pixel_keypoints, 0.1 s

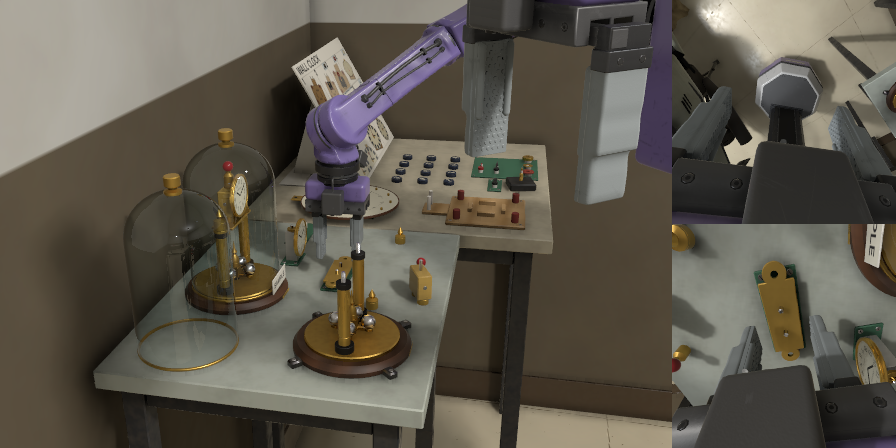R 4 43 1237, 1 93 37, -98 -7 21, 47. L 123 -42 464, 2 93 37, -44 -33 84, 94. Base. Camera 551, -2 -93 -37

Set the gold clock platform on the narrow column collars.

R501451505 L717112500 B500500500
